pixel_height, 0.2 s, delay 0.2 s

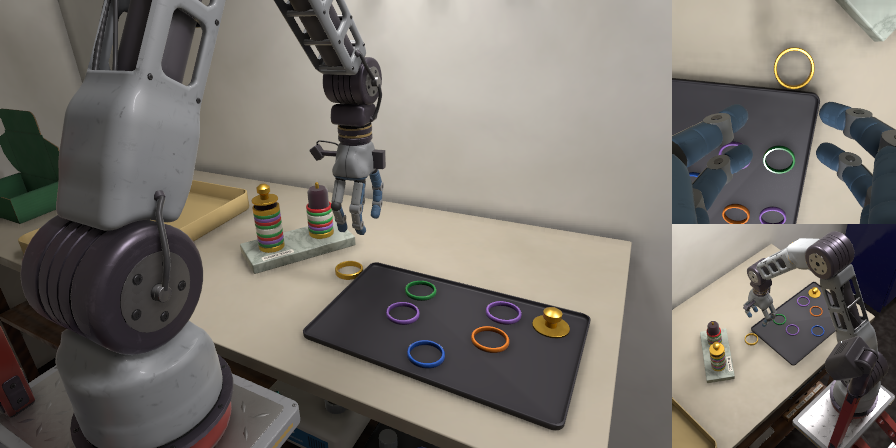R 16 388 815, -1 100 0, 42 1 91, 54, tips 18 -35 146, 18 35 146, -18 35 146, -18 -35 146. Base. Camera 524, -3 44 90, 100 7 0

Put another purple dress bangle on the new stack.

R385258093500500500501t500500500i500500500m500500500r500500500 B500500500
